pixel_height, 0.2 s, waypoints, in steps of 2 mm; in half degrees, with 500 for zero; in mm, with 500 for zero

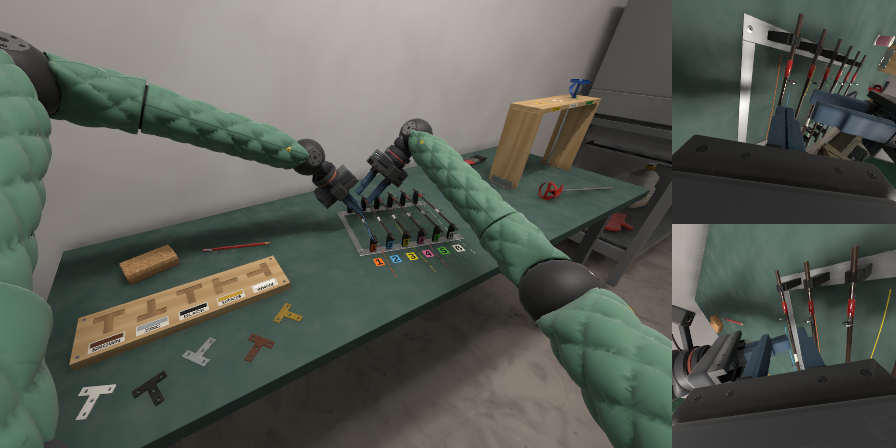R 84 388 769, -63 76 -18, 73 65 19, 36. L 59 412 734, 62 77 16, 74 -64 20, 1. Camera 1277, 0 54 84, 100 0 0

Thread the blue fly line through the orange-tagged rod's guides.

R359192441501501499500 L355206433499500500504
